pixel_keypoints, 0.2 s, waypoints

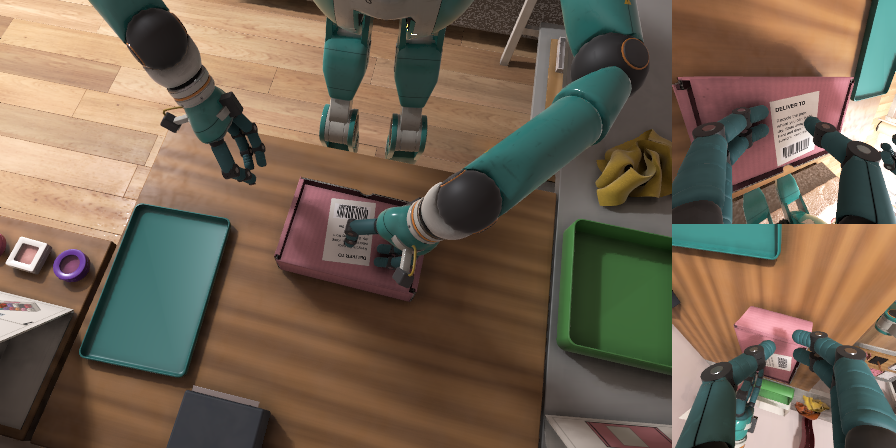R -135 -89 776, 38 61 69, 9 -77 63, 18, tips 0 -18 146, 12 17 147, -12 18 147. L 52 38 764, -43 27 86, -87 -39 -31, 39, tips 0 31 146, 12 -25 147, -12 -25 147. Base. Camera 817, -1 -39 -92

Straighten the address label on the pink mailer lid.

R374328501412430499418402503t500500499i500500500m500500500 L574505503518526504546544500t500496500i500506499m500506499 B500500500
